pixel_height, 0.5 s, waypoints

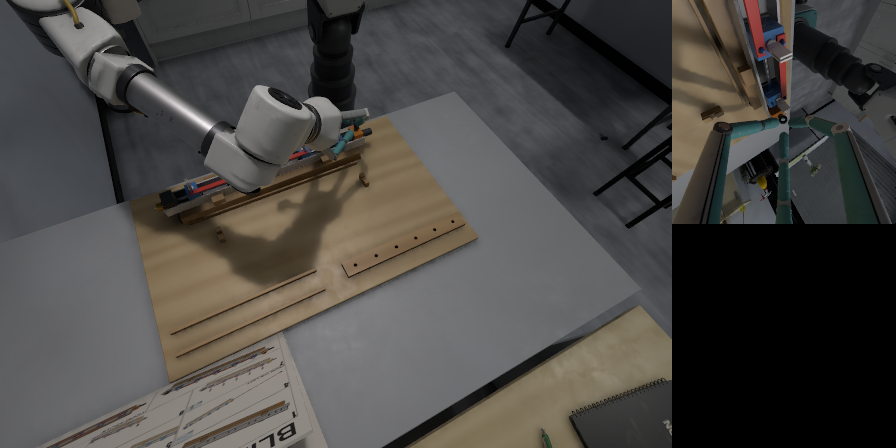R 47 501 516, 41 64 65, 12 -75 65, 17, tips 0 -15 200, 13 7 200, -13 7 200. Base. Camera 607, 3 87 49, 100 -3 0

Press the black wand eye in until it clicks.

R352120110443433463501t500501499i500500500m500500500 B500500500
